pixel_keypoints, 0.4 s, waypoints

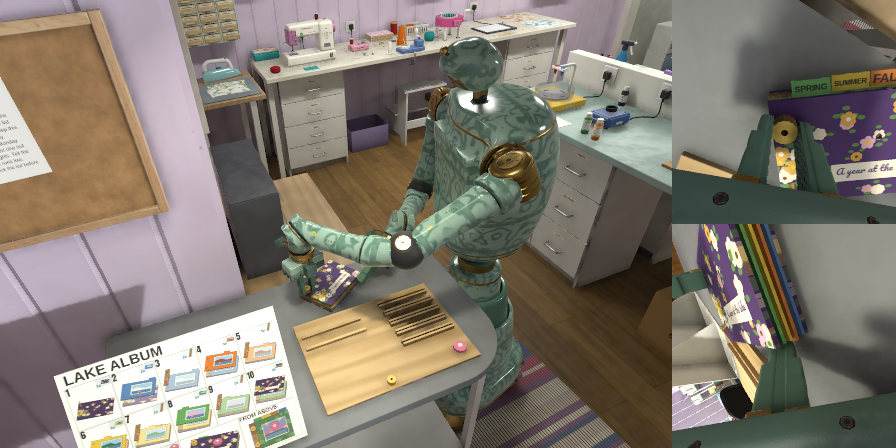R 79 167 1322, -59 80 -11, 45 44 78, 0. L -84 186 1274, 7 80 59, 80 -40 45, 20. Base. Camera 936, -7 -81 -59

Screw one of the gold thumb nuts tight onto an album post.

R548533500 L466547500478587503463600497 B500500500
